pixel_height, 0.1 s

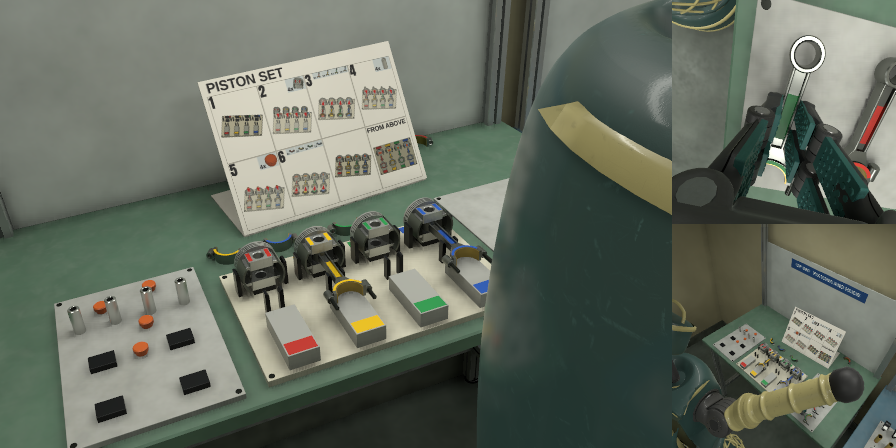R 380 632 934, 1 100 0, -32 0 95, 15. Base. Camera 675, -3 52 85, 100 5 0

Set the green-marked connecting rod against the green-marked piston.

R583218089501502500485 B500500500
